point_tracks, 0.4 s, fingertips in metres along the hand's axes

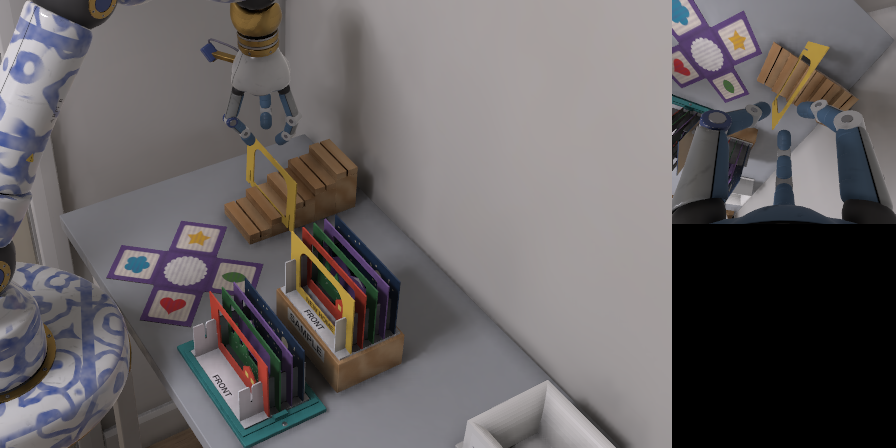R -108 -142 1585, 2 75 66, 86 -35 38, 36, tips 0 -26 146, 22 13 146, -22 13 147. Base. Camera 1888, 4 -76 -65
0: (259.1, 63.0, 1.506)
1: (248.0, 135.9, 1.574)
2: (280.4, 124.4, 1.595)
3 thumb: (0.000, -0.026, 0.146)
4 index: (0.022, 0.013, 0.146)
5 middle: (-0.022, 0.013, 0.147)
base: (0.000, 0.000, 0.000)

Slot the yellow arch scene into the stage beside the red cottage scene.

0: (261.9, 63.5, 1.540)
1: (251.3, 134.6, 1.609)
2: (282.9, 123.0, 1.630)
3 thumb: (0.000, -0.025, 0.146)
4 index: (0.023, 0.013, 0.146)
5 middle: (-0.023, 0.013, 0.146)
